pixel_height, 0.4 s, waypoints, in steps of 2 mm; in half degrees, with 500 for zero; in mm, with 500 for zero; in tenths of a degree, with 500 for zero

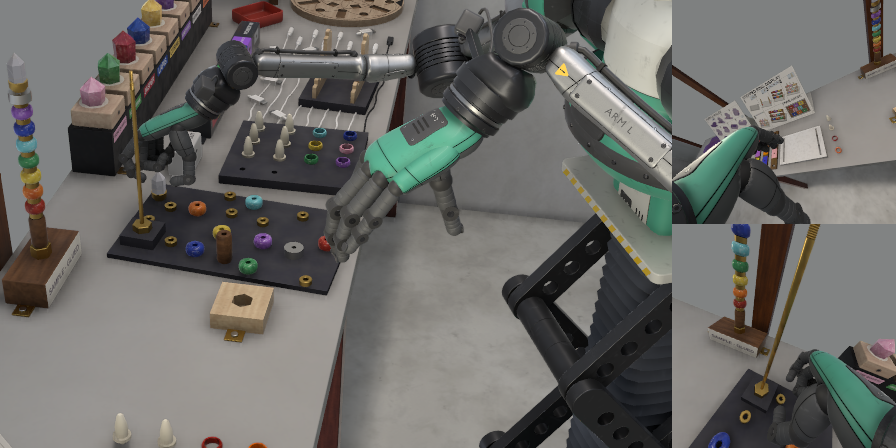R -239 869 1417, -6 94 -33, -98 0 18, 23, tips 17 21 107, 17 73 107, 6 44 74, -10 40 66, -22 39 60. L 78 576 873, 0 100 0, 97 0 23, 96, tips 15 12 123, 21 -106 124, 4 -106 125, -13 -107 122, -28 -104 102. Base. Camera 1751, 2 55 84, 100 -4 0

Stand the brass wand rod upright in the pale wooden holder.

R150207428500502501501t500500500i500500500m500500500r500500500l500500500 L397233587500500500500 B500500500
